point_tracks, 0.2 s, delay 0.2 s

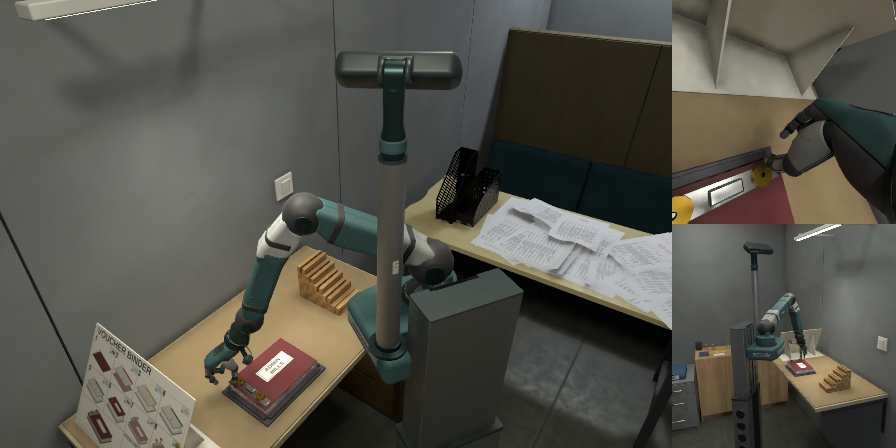R -316 444 1393, 11 83 54, -99 12 3, 20, tips 20 24 124, 15 75 125, 6 44 74. Base. Camera 1188, -4 -84 -54
0: (213.5, 349.7, 1.328)
1: (230.9, 378.1, 1.392)
2: (217.1, 379.6, 1.393)
3: (0.020, 0.024, 0.124)
4: (0.015, 0.075, 0.125)
5: (0.006, 0.044, 0.074)
base: (0.000, 0.000, 0.000)

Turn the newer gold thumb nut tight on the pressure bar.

0: (224.9, 347.8, 1.329)
1: (242.6, 376.0, 1.394)
2: (226.5, 377.7, 1.395)
3: (0.011, 0.017, 0.124)
4: (0.015, 0.074, 0.125)
base: (0.000, 0.000, -0.001)
